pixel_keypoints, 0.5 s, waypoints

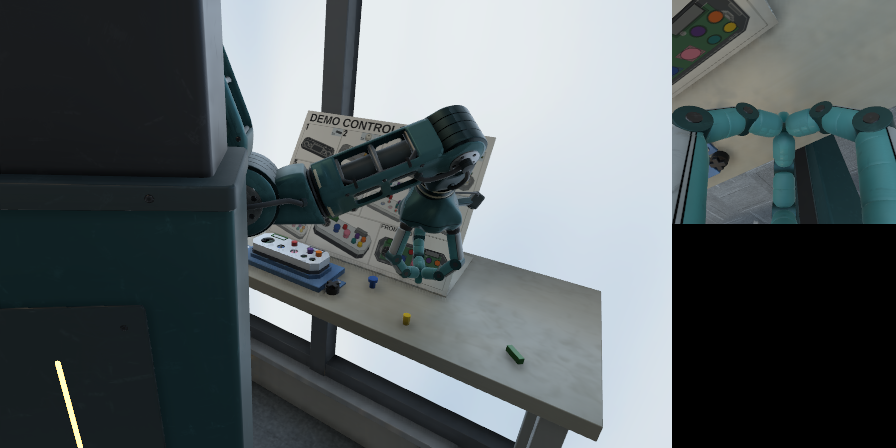R 135 83 634, -5 92 38, -7 38 -92, 6, tips 0 -11 137, 9 5 137, -11 6 137. Base. Camera 376, 6 -92 -38

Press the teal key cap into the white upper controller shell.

R495430589491525578492532590t500504497i494496495m506497496
